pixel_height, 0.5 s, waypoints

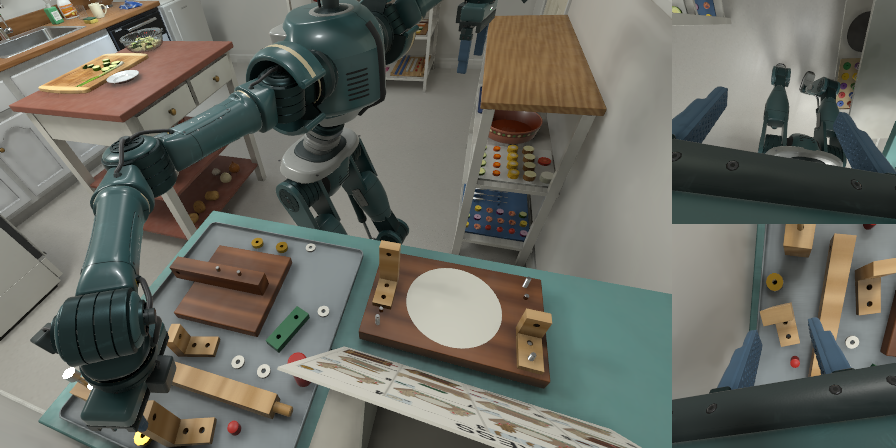R -305 468 156, -29 96 0, -2 0 100, 49. L 296 327 862, 0 100 0, -55 0 -83, 110. Base. Camera 613, -7 70 71, 100 10 0

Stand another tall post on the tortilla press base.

R141405141499500500500 L470057286 B500500501
